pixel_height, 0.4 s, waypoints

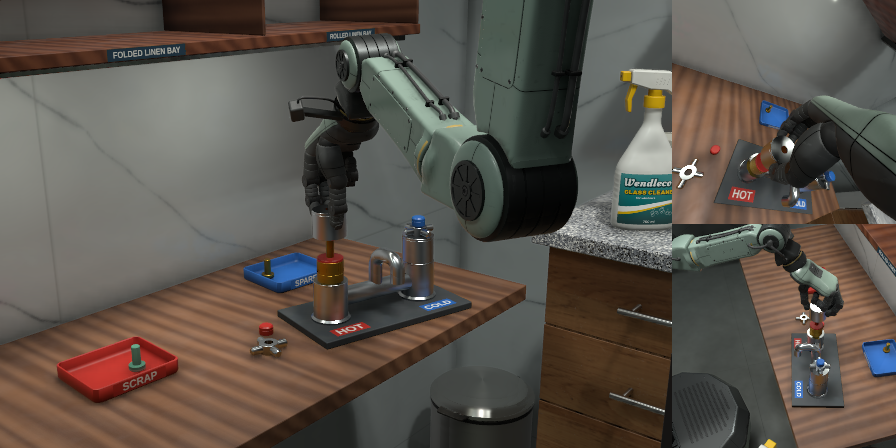R -14 333 1177, 0 100 0, -31 0 95, 44, tips 19 24 149, 31 88 150, 8 87 150, -14 52 68. Camera 517, 0 29 96, 100 1 0

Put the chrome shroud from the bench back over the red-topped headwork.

R328232149500500500485t501515498i499493499m500492498r500500500
